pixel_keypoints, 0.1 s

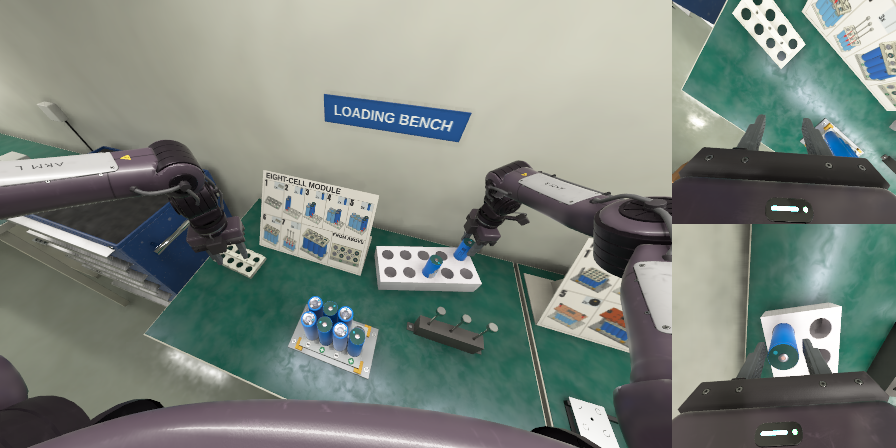R 445 72 752, 0 66 75, -7 75 -66, 52. L -275 86 593, 0 66 75, 96 -22 19, 52. Base. Camera 739, 0 -66 -75

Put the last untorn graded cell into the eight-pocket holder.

R648495500629525483632536518 L377503500 B500500500
